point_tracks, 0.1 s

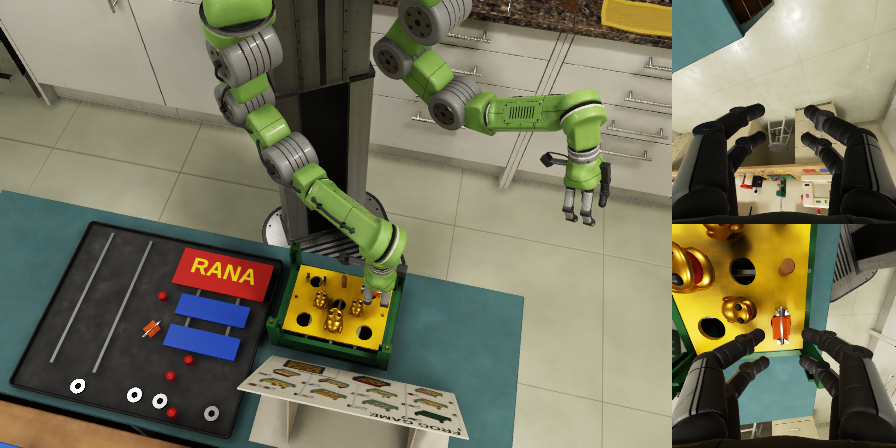R 100 141 1368, 5 42 91, 22 -89 40, 40, tips 19 -28 147, 18 28 147, -18 26 146, -18 -26 146. L 542 -31 1303, 32 71 63, 59 -67 45, 43, tips 18 30 146, 18 -29 146, -18 -30 146, -18 29 146. Base. Camera 1363, 0 -51 -86
0: (380.3, 266.5, 1.260)
1: (376.7, 297.9, 1.356)
2: (381.7, 273.2, 1.380)
3: (0.019, -0.028, 0.147)
4: (0.018, 0.028, 0.147)
5: (-0.018, 0.026, 0.146)
6: (-0.018, -0.026, 0.146)
10: (583.9, 165.5, 1.228)
11: (592.9, 198.9, 1.318)
12: (581.1, 218.2, 1.289)
13: (0.018, 0.030, 0.146)
14: (0.018, -0.029, 0.146)
15: (-0.018, -0.030, 0.146)
16: (-0.018, 0.029, 0.146)
base: (0.000, 0.000, 0.000)

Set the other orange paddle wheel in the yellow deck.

0: (362.9, 260.3, 1.224)
1: (358.5, 293.4, 1.320)
2: (368.2, 268.1, 1.344)
3: (0.019, -0.029, 0.147)
4: (0.018, 0.029, 0.147)
5: (-0.018, 0.029, 0.146)
6: (-0.018, -0.028, 0.146)
10: (584.0, 165.5, 1.228)
11: (592.9, 198.8, 1.318)
12: (581.2, 218.1, 1.289)
13: (0.018, 0.029, 0.146)
14: (0.018, -0.030, 0.146)
